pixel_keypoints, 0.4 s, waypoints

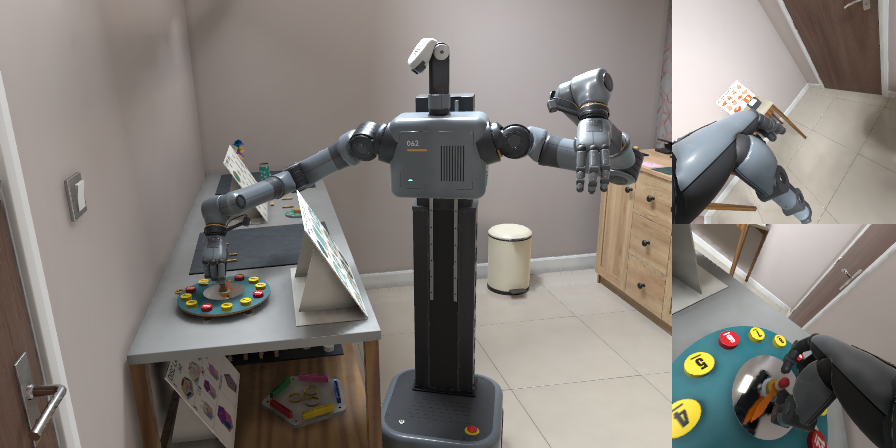R -332 170 1760, 4 95 30, -1 30 -95, 13, tips 17 26 107, 26 66 108, 6 44 69, -13 42 61. L 555 -99 1356, 5 95 30, 28 -30 91, 96, tips 17 13 122, 29 -106 123, 6 -107 125, -18 -107 121. Base. Camera 736, -5 -95 -30

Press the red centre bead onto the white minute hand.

R376509498383562501380571495t500490502i501512502m500499505r500499504 L749353500 B500500500
